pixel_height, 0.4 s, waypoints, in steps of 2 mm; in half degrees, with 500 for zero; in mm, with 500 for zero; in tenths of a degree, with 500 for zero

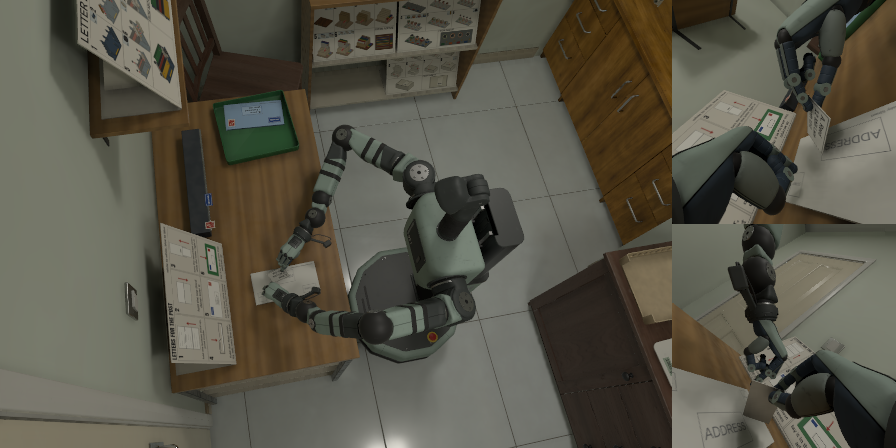R -59 1693 514, -41 71 -57, -42 -70 -58, 0, tips 13 35 104, 14 45 105, 5 37 56, -8 35 49. L -97 1723 443, -29 94 19, 78 35 -53, 0, tips 18 -37 68, 14 -40 105, 5 -37 62, -8 -33 56. Base. Camera 2589, 6 93 37, 100 -7 0

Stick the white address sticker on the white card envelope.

R285268439500502500501t501504499i500497499m500500499r500501499 L270290433t500499500i500500500m500501501r500500500 B500500500
